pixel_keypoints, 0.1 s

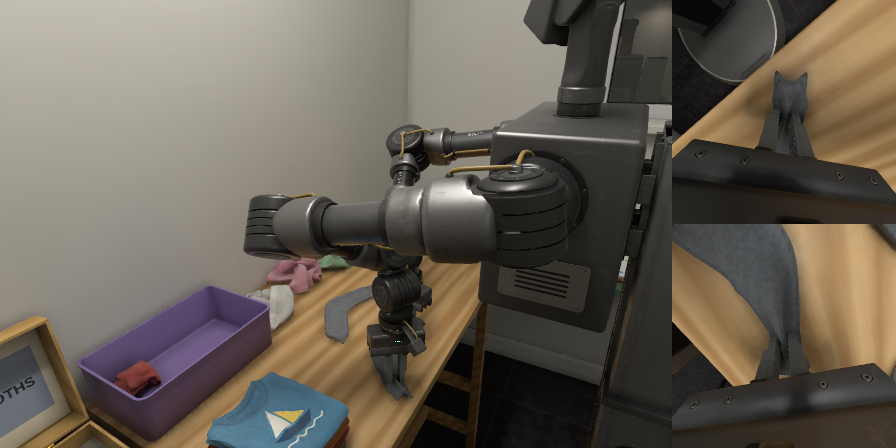R 174 253 1093, 4 93 37, -72 -23 65, 13. L 125 320 931, 4 93 37, -99 8 -10, 15. Base. Camera 662, -4 -93 -37

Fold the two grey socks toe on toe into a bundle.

R570587502573653504564648499 L558653500550726500564723500 B500500500
